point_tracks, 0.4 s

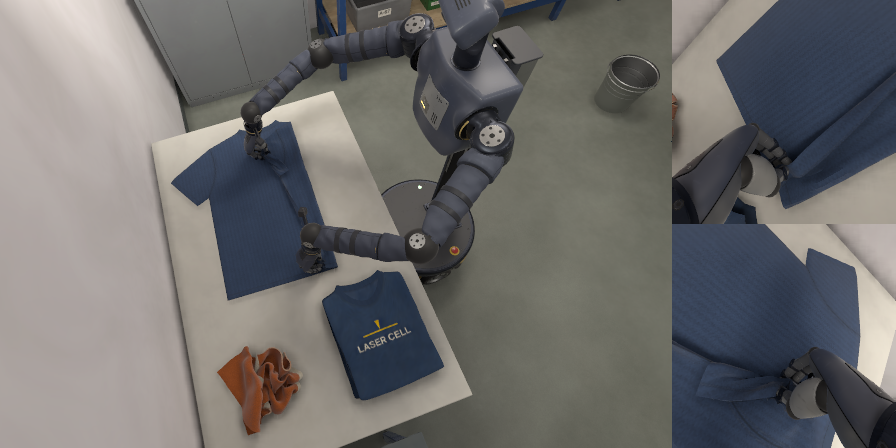R -268 -273 1564, 50 22 84, -80 48 36, 0, tips 17 48 120, 20 63 126, 4 57 124, -12 55 122, -28 57 109. L -59 114 1370, 50 22 84, 80 -48 -35, 0, tips 10 -46 121, 18 -57 125, 3 -58 126, -12 -51 122, -28 -53 109. Base. Camera 2113, -4 -43 -90
0: (244.6, 140.8, 1.464)
1: (267.8, 151.4, 1.561)
2: (264.0, 154.2, 1.568)
3: (0.017, 0.048, 0.120)
4: (0.020, 0.063, 0.126)
5: (0.004, 0.057, 0.124)
6: (-0.012, 0.055, 0.122)
7: (-0.028, 0.057, 0.109)
10: (297.2, 250.6, 1.270)
11: (319.9, 255.2, 1.367)
12: (315.3, 257.8, 1.374)
13: (0.010, -0.046, 0.121)
14: (0.018, -0.057, 0.125)
15: (0.003, -0.058, 0.126)
16: (-0.012, -0.051, 0.122)
17: (-0.028, -0.053, 0.109)
base: (0.000, 0.000, 0.000)

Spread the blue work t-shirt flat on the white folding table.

0: (244.8, 141.5, 1.467)
1: (268.0, 151.9, 1.564)
2: (264.2, 154.7, 1.571)
3: (0.019, 0.071, 0.107)
4: (0.020, 0.040, 0.117)
5: (0.004, 0.051, 0.121)
10: (297.1, 251.1, 1.271)
11: (320.0, 255.5, 1.367)
12: (315.4, 258.1, 1.374)
13: (0.020, -0.072, 0.106)
14: (0.020, -0.037, 0.116)
15: (0.004, -0.046, 0.120)
16: (-0.012, -0.050, 0.122)
